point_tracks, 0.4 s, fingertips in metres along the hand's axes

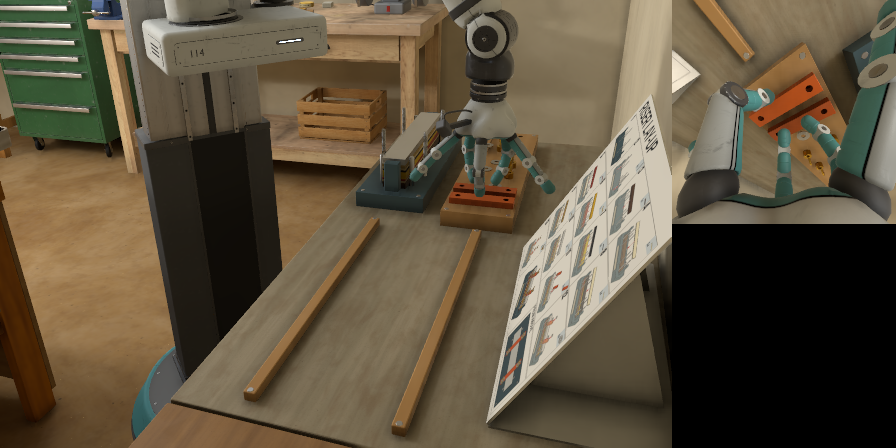R 257 -74 1151, 4 90 44, 33 -42 84, 47, tips 0 -32 147, 113 -36 129, 18 25 147, -18 26 147, -113 -37 129. Camera 491, -5 -90 -44
0: (485.8, 114.0, 1.098)
1: (478.9, 187.8, 1.122)
2: (484.4, 173.6, 1.179)
3 thumb: (0.000, -0.032, 0.147)
4 index: (0.113, -0.036, 0.129)
5 middle: (0.018, 0.025, 0.147)
6 ring: (-0.018, 0.026, 0.147)
7 little: (-0.113, -0.037, 0.129)

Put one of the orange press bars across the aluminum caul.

0: (485.6, 114.6, 1.100)
1: (479.3, 187.9, 1.126)
2: (484.5, 174.4, 1.179)
3 thumb: (0.000, -0.028, 0.147)
4 index: (0.114, -0.037, 0.129)
5 middle: (0.016, 0.022, 0.147)
6 ring: (-0.016, 0.023, 0.147)
7 little: (-0.112, -0.037, 0.130)
